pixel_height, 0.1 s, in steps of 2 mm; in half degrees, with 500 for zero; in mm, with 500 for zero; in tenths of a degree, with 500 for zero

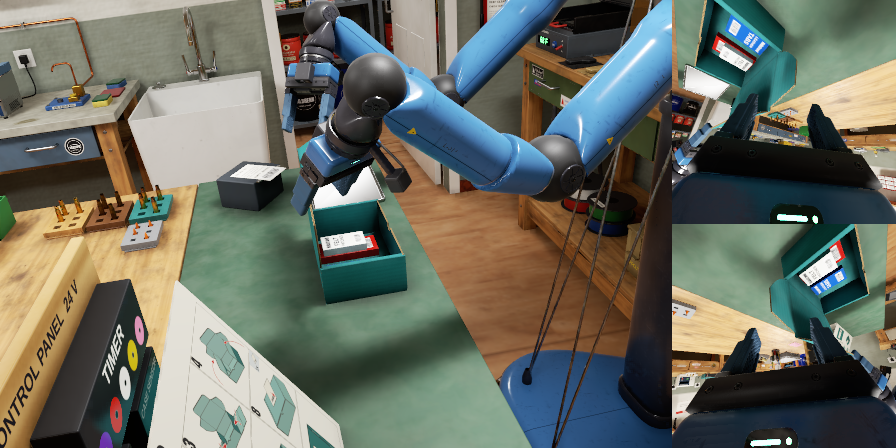R -103 359 1120, -24 81 -54, 91 0 -41, 70. L -62 358 785, -39 80 45, -76 0 -65, 70. Base. Camera 1493, -5 46 88, 99 11 0

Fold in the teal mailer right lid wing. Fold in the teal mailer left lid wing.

R304132561 L320199561498501499500 B500500500
